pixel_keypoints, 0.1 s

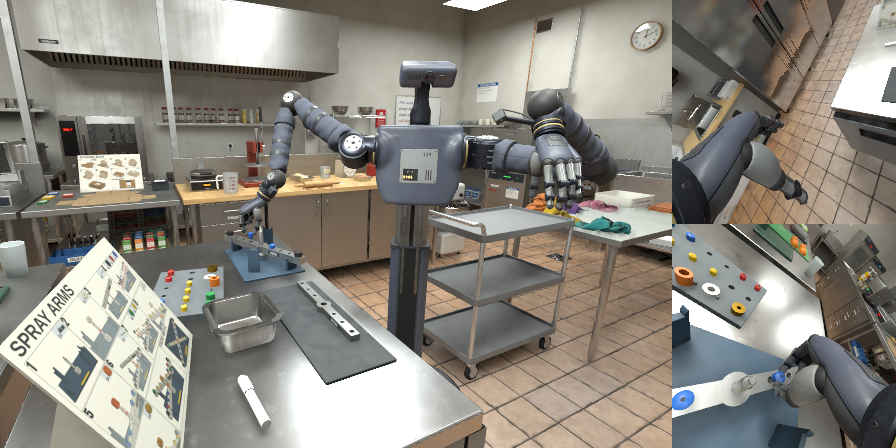R -322 30 1379, 0 96 26, -98 6 -20, 6, tips 15 33 124, 15 62 125, 7 45 63, -10 42 56, -22 41 51. L 445 -56 787, -1 97 26, 16 -26 95, 96, tips 15 12 123, 21 -106 124, 4 -106 125, -13 -107 122, -28 -104 102. Base. Camera 1392, 1 -97 -26

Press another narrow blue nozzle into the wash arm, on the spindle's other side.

R412466500416512499412513501t501514495i502486495m500500500r500500500l501500500 L713374500
